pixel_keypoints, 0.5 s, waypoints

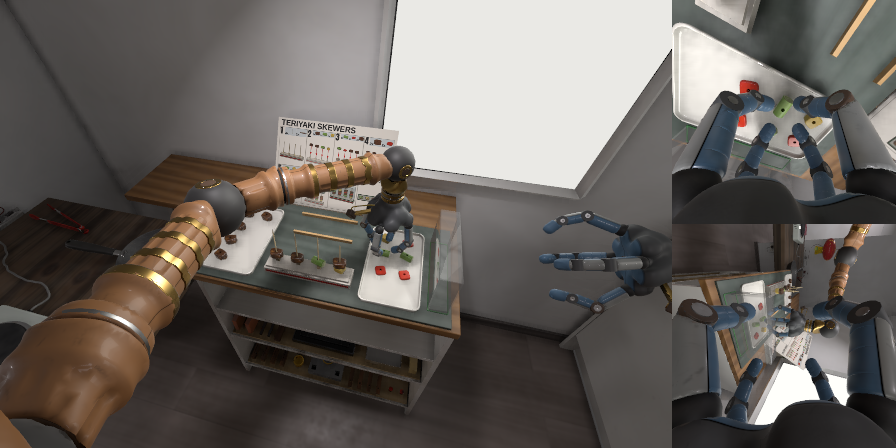R 450 76 629, -92 7 40, -5 -100 5, 112, tips 0 -66 179, 66 0 179, 0 66 178, -66 0 178. L 146 59 922, 0 71 70, -85 -37 38, 44, tips 0 32 179, 32 0 179, 0 -32 179, -32 0 179. Base. Head 7 45. Camera 759, 0 -71 -71

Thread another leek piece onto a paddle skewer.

R793552500720605500714504500t500500500i500500500m500500500r500500500 L552487505538524505557536506t500500500i501500500m500500500r500500500 B500500500
